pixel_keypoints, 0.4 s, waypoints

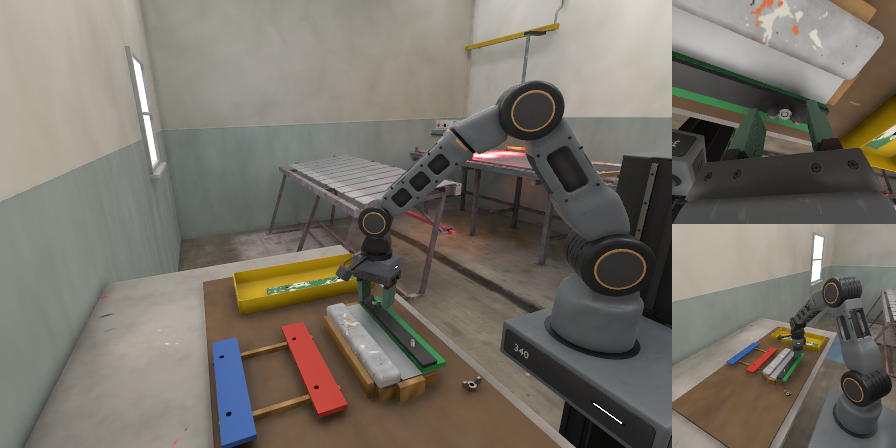R 93 167 817, 3 95 30, -80 -15 58, 52. Base. Camera 1404, -3 -95 -30

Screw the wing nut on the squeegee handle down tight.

R539534499555608521524607478 B500500500
